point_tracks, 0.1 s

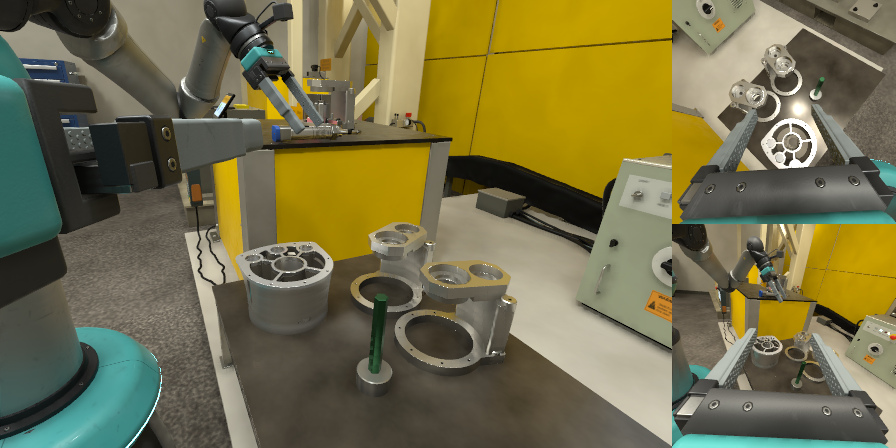R -97 -50 203, 13 -30 95, 99 -1 -14, 80. L -51 -181 609, 59 79 14, -31 38 -87, 80. Camera 471, 4 -93 -37
0: (-95.9, 166.0, 0.089)
1: (95.6, 141.4, 0.209)
2: (252.6, 134.4, 0.196)
10: (264.4, 63.1, 0.592)
11: (294.7, 125.0, 0.565)
12: (316.6, 117.8, 0.652)

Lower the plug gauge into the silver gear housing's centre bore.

hold
